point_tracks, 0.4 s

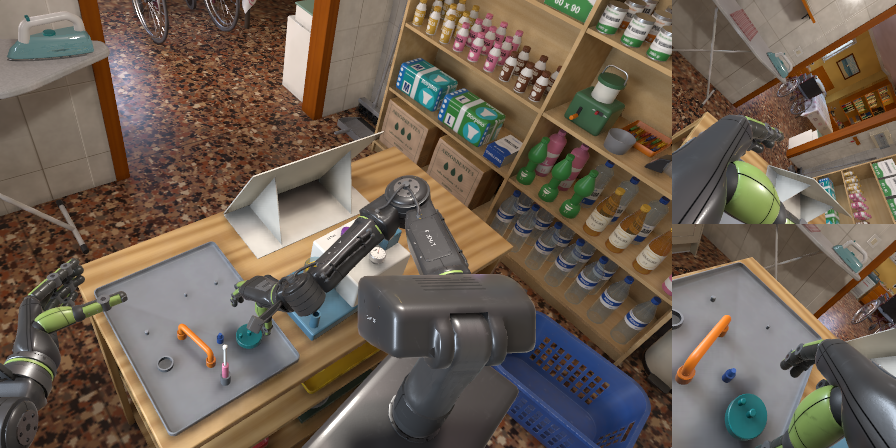R -186 203 1111, -21 65 73, -71 -61 34, 84, tips 15 -3 124, 24 96 125, 6 96 126, -10 40 66, -21 39 60. L -352 85 729, 59 -51 62, 81 32 -50, 96, tips 15 12 123, 21 -106 124, 4 -106 125, -13 -107 122, -28 -104 102. Base. Camera 1060, 15 -69 -71
0: (256.5, 283.7, 1.024)
1: (266.7, 330.4, 1.093)
2: (236.0, 298.6, 1.129)
3: (0.015, -0.003, 0.124)
4: (0.024, 0.096, 0.125)
5: (0.006, 0.096, 0.126)
6: (-0.010, 0.040, 0.066)
7: (-0.021, 0.039, 0.060)
10: (11.4, 335.0, 0.654)
11: (116.7, 297.2, 0.700)
12: (71.7, 266.8, 0.758)
13: (0.015, 0.012, 0.123)
14: (0.021, -0.106, 0.124)
15: (0.004, -0.106, 0.125)
16: (-0.013, -0.107, 0.122)
17: (-0.028, -0.104, 0.102)
base: (0.000, 0.000, 0.000)

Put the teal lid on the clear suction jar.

0: (253.2, 297.2, 1.040)
1: (266.8, 343.3, 1.106)
2: (236.1, 313.2, 1.146)
4: (0.024, 0.097, 0.126)
10: (11.3, 335.1, 0.654)
11: (116.7, 297.3, 0.700)
12: (71.6, 266.8, 0.758)
